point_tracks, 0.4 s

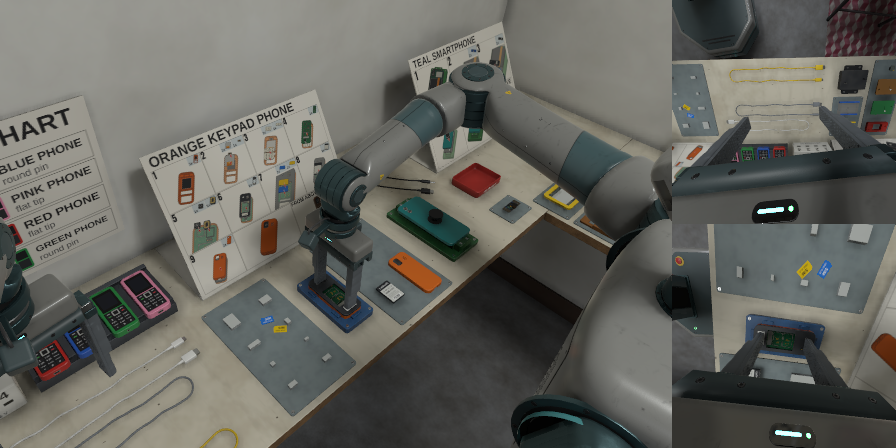R -2 128 1019, -4 74 67, -69 -51 51, 75. L -338 215 619, -4 74 67, -63 50 -59, 128. Base. Camera 1616, 4 -74 -67
0: (336.6, 244.6, 0.938)
1: (350.9, 301.9, 0.994)
2: (317.7, 274.4, 1.043)
10: (15.8, 344.1, 0.538)
11: (-10.3, 449.4, 0.575)
12: (108.0, 361.6, 0.663)
base: (0.000, 0.000, 0.000)

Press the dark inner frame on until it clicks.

0: (336.3, 243.3, 0.936)
1: (350.7, 301.0, 0.992)
2: (317.1, 273.3, 1.041)
10: (15.0, 343.5, 0.540)
11: (-11.0, 448.8, 0.576)
12: (107.3, 361.2, 0.664)
base: (0.000, 0.000, 0.001)
